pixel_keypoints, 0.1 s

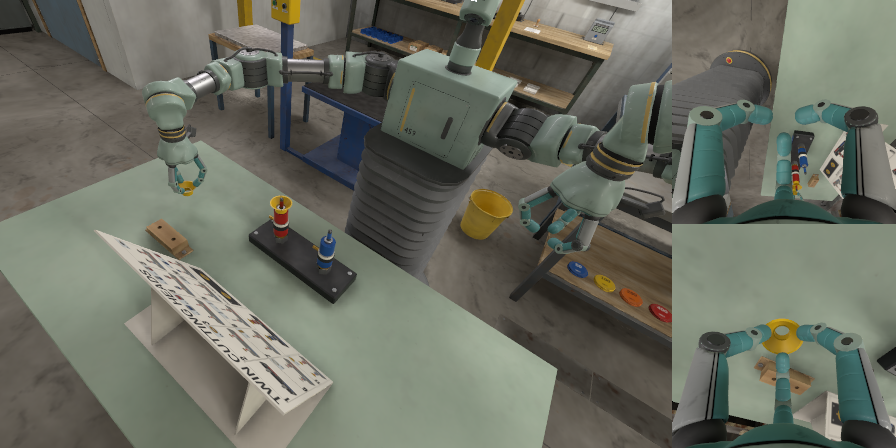R -425 -114 887, -13 69 71, 80 50 -33, 35, tips 0 -25 145, 21 13 146, -24 12 146. L 382 22 573, -14 69 71, 5 72 -69, 29, tips 0 22 133, 19 -11 132, -20 -11 132. Base. Camera 685, 13 -69 -71

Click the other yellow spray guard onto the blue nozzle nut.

R349384451353436453362446458t500514494i481488489m522490489 L753440500712529503700504497t500500500i500500500m500500500 B500500500
